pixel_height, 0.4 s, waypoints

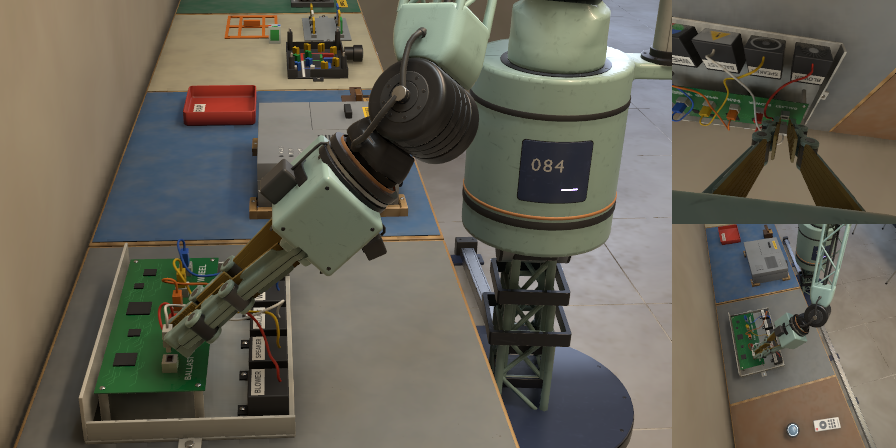R -151 549 883, -71 70 -4, 6 0 -100, 14. Base. Camera 648, 0 43 90, 100 -1 0

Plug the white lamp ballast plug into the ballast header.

R190329096500500500486 B501500500
